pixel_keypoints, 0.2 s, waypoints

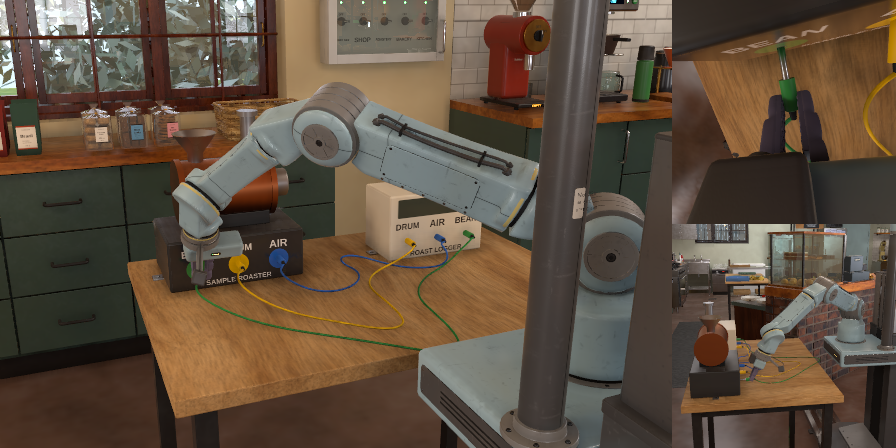R -264 95 1339, -16 74 65, 93 -11 36, 12. Camera 1344, 0 -95 -30

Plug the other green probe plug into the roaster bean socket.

R364502507356571509367569505
